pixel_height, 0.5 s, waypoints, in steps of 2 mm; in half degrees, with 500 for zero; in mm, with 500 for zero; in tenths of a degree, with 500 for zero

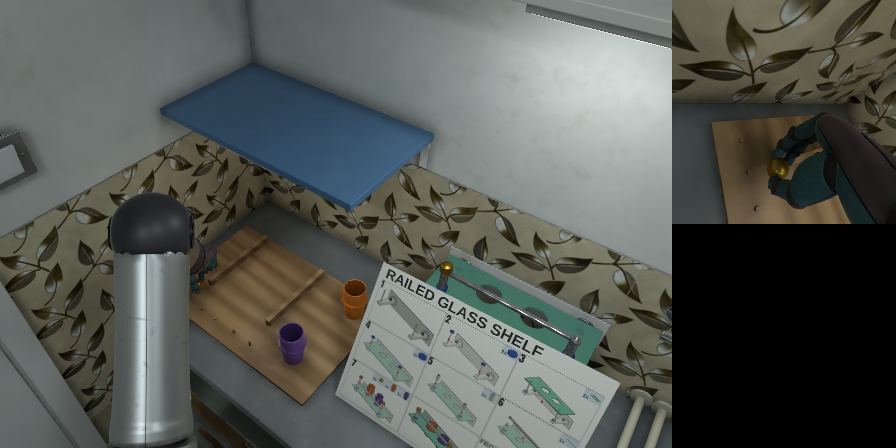R -316 920 796, 0 100 0, -14 0 99, 18, tips 15 29 125, 25 63 126, 6 63 125, -10 42 56, -22 42 51. Base. Camera 1834, 0 68 74, 100 0 0

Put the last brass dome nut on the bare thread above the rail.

R221286486500528500485t502514496i498491497m500496498r500500500l500500501 B500500500
